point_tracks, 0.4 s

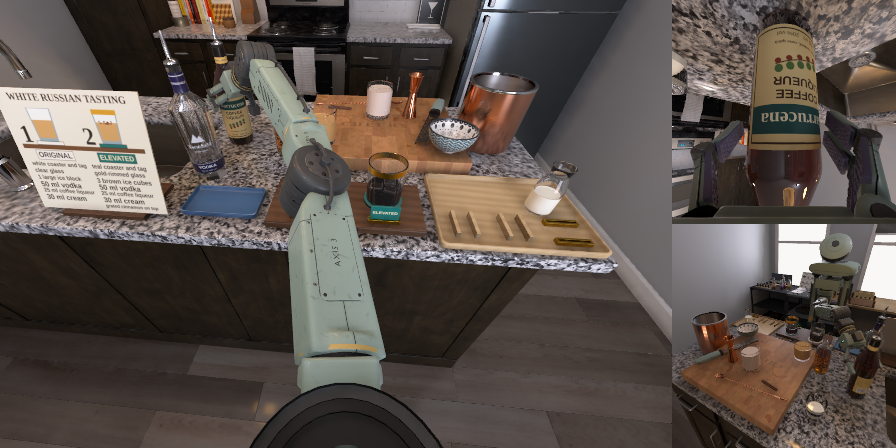R -308 -369 789, -55 -6 83, -76 46 -46, 98. Base. Head 5 45. Camera 428, 0 -71 -71
0: (240.4, 81.5, 0.688)
1: (248.2, 92.2, 0.816)
2: (210.4, 102.0, 0.761)
base: (0.000, 0.000, 0.000)
head: (0.088, 0.784)

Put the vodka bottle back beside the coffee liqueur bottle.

0: (246.7, 74.1, 0.643)
1: (253.7, 86.6, 0.770)
2: (214.1, 96.7, 0.715)
